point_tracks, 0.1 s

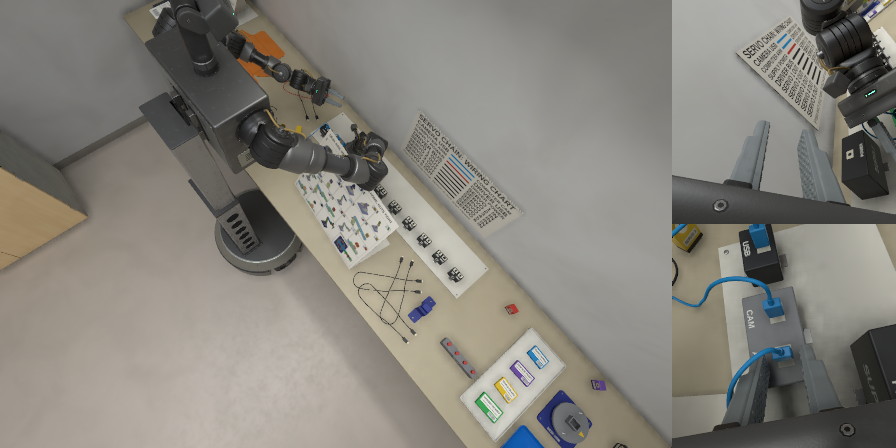R 46 -369 1656, -42 -19 89, 78 -57 25, 28. L 18 -535 1513, 87 48 -11, -31 70 64, 27. Base. Camera 2284, 6 -32 -94
0: (356.6, 145.3, 1.550)
1: (340.6, 148.2, 1.650)
2: (348.5, 143.0, 1.663)
10: (315.4, 88.0, 1.526)
11: (337.5, 105.0, 1.528)
12: (340.9, 95.0, 1.498)
base: (0.000, 0.000, 0.000)

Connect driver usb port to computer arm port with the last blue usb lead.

0: (356.7, 145.3, 1.550)
1: (340.7, 148.3, 1.650)
2: (348.7, 142.9, 1.663)
10: (315.4, 88.0, 1.526)
11: (337.6, 105.0, 1.528)
12: (341.0, 95.1, 1.498)
